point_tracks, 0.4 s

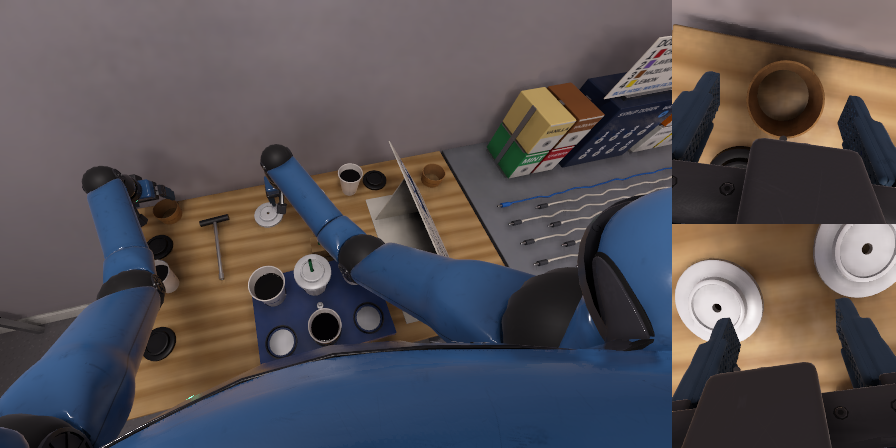R -151 -80 903, -5 32 95, 97 -21 12, 76. L -553 -77 884, -11 8 99, 97 -21 13, 94. Base. Head -14 60. Camera 829, 0 -50 -87
0: (281.3, 179.4, 0.790)
1: (270.8, 200.5, 0.897)
2: (301.5, 194.2, 0.909)
10: (129.3, 190.2, 0.765)
11: (172.0, 193.9, 0.891)
12: (132.6, 201.6, 0.877)
base: (0.000, 0.000, 0.000)
head: (-0.248, 1.050)

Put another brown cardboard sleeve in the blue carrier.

0: (281.8, 181.6, 0.798)
1: (271.3, 202.2, 0.906)
2: (301.8, 195.9, 0.918)
10: (131.4, 192.7, 0.774)
11: (173.5, 196.0, 0.900)
12: (134.5, 203.7, 0.885)
